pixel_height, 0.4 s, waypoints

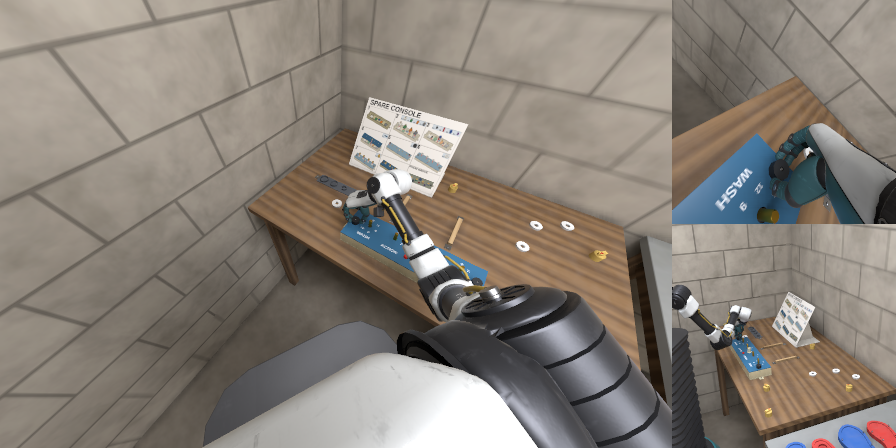R 70 632 510, 2 100 1, -93 1 37, 25, tips 16 26 124, 24 66 126, 6 66 126, -10 40 66, -21 39 59. Base. Head -25 52. Camera 704, 0 79 61, 100 0 0

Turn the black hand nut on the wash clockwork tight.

R354218070499499501483t501515496i499492498m500494498r500500497l501500497 B500500500 E501500
